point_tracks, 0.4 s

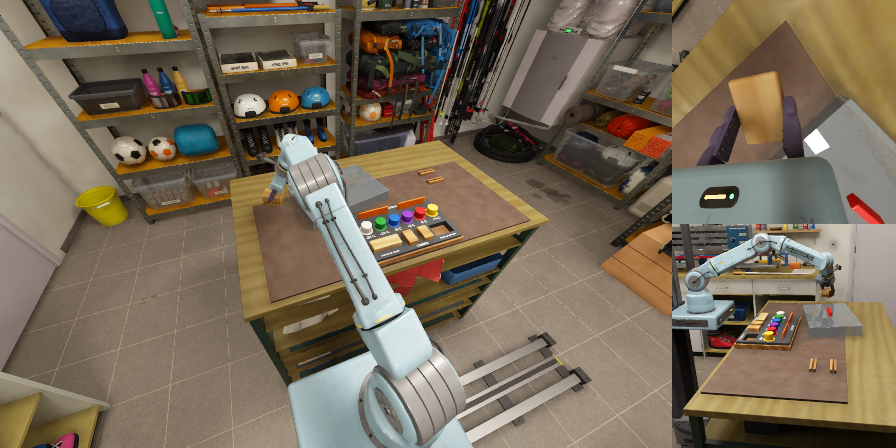R -224 -130 913, -50 56 66, 11 -71 69, 49. Base. Camera 672, 0 -70 -71
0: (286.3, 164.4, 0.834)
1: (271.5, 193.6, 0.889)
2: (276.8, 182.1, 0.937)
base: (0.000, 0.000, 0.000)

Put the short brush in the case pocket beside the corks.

0: (314.8, 163.1, 0.816)
1: (298.7, 193.7, 0.869)
2: (301.2, 182.4, 0.915)
